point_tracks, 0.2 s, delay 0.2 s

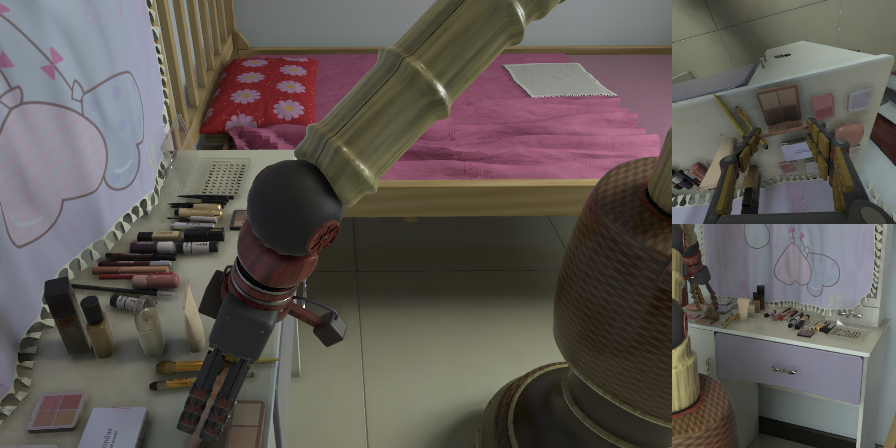R -138 191 639, -37 74 56, -16 54 -82, 72. Camera 607, 0 -80 -59
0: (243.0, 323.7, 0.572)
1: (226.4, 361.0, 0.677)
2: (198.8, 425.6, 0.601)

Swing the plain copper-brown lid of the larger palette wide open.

0: (186.5, 315.8, 0.565)
1: (207.7, 361.7, 0.669)
2: (181.0, 421.2, 0.604)
